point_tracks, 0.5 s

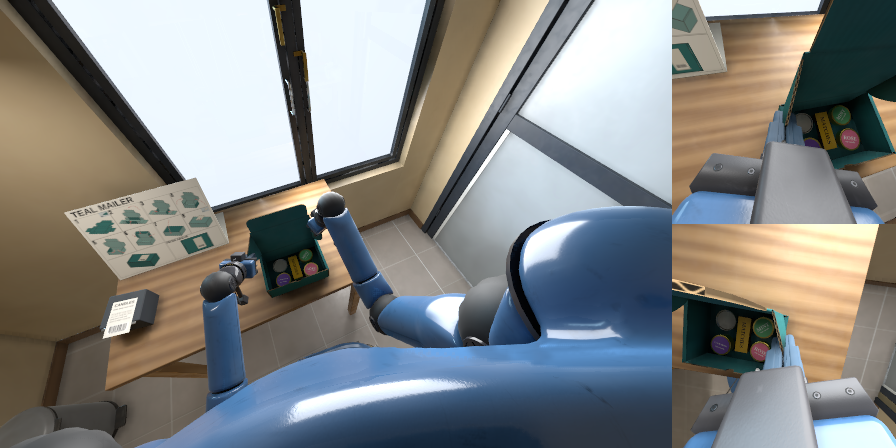R -64 23 815, -23 33 92, 74 -55 38, 6. L -293 117 768, -3 -17 99, 100 -2 2, 6. Base. Camera 862, 0 -57 -82
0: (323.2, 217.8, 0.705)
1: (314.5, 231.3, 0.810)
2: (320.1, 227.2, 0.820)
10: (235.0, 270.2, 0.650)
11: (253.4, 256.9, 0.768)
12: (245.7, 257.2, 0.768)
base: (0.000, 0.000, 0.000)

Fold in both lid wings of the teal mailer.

0: (313.3, 224.2, 0.694)
1: (309.8, 233.1, 0.808)
2: (315.2, 231.6, 0.811)
10: (256.5, 267.5, 0.661)
11: (260.0, 255.0, 0.776)
12: (254.1, 257.3, 0.771)
